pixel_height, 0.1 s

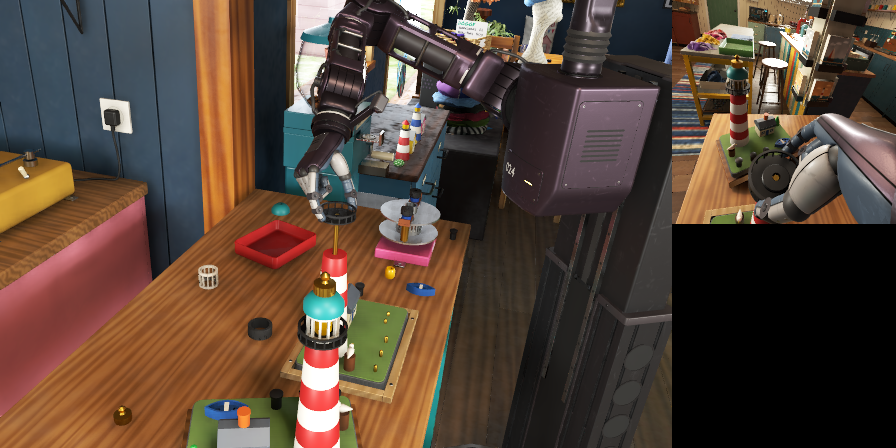R 18 374 818, 35 87 -36, -72 0 -69, 35, tips 13 6 105, 13 69 105, 5 37 53, -9 34 48, -18 34 44. Base. Camera 652, 2 44 90, 100 -5 0

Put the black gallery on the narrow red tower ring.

R333225250500500500485t501517499i501484498m500500500r500500500l500500500 B500500500
